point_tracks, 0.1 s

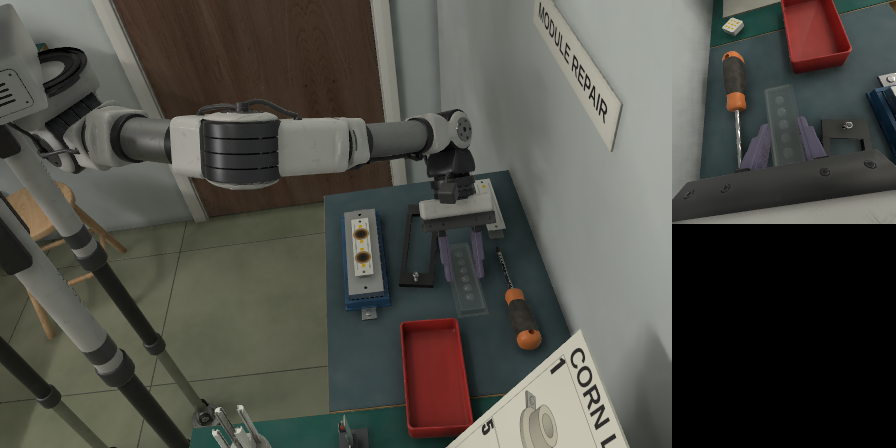R 206 77 934, 14 99 7, -99 14 7, 37. Camera 759, -16 -70 -70
0: (453.5, 196.6, 0.926)
1: (481.0, 268.4, 0.932)
2: (445.4, 273.0, 0.936)

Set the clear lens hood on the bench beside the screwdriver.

0: (453.4, 197.5, 0.927)
1: (486.5, 268.3, 0.933)
2: (439.9, 274.6, 0.938)
